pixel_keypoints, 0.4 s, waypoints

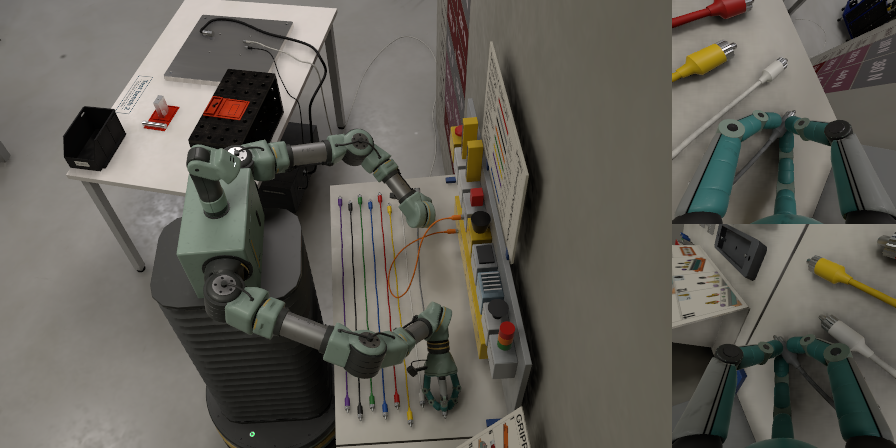R 288 488 1797, 10 99 6, 6 -7 100, 9, tips 0 -10 143, 12 5 144, -14 4 144. L 271 -70 2236, 8 -18 98, -7 -98 -17, 9, tips 0 10 143, 13 -5 145, -13 -4 144. Base. Camera 2553, -11 -61 -78

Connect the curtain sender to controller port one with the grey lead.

R602694489606762491605759487t500503499i486495493m513497493 L581469488580457489580465488t500496498i486505492m514504493 B501500500
